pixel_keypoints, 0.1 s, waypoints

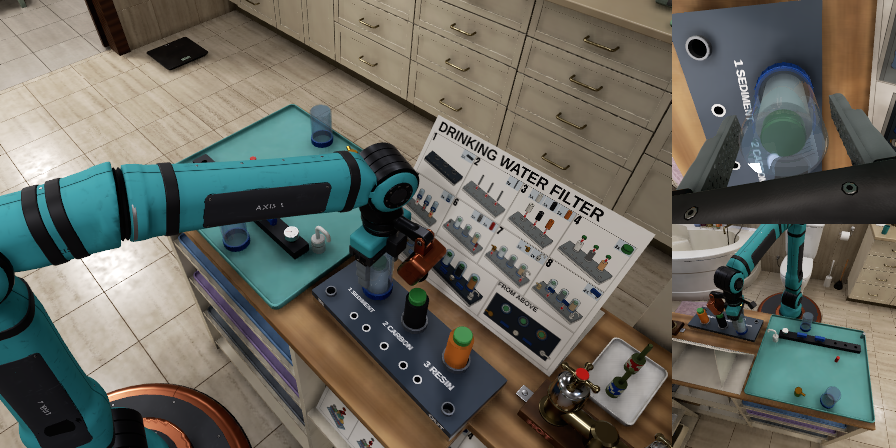R 79 80 924, 3 67 74, 68 -55 48, 72. Camera 844, -3 -67 -74

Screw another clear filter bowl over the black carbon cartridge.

R544493493526583493557537494
